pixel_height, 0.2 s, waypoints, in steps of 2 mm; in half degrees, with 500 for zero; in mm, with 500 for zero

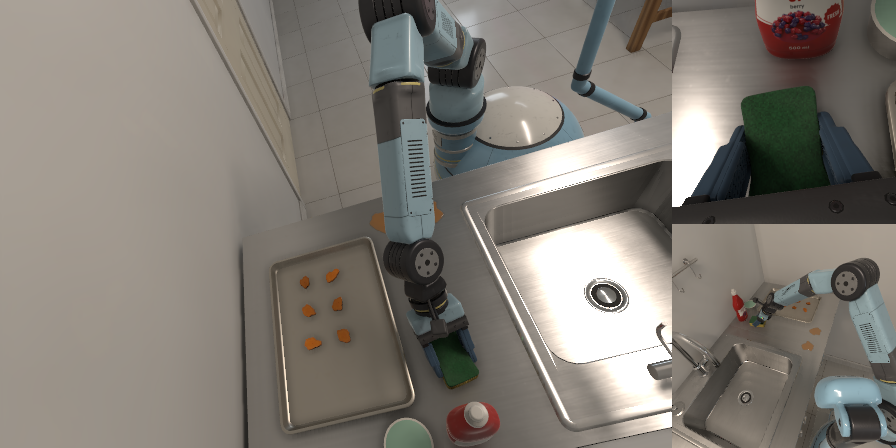R 40 771 182, 22 76 -61, -94 0 -34, 59. Camera 1703, -20 81 56, 97 24 0

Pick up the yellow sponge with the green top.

R452360466500500500490
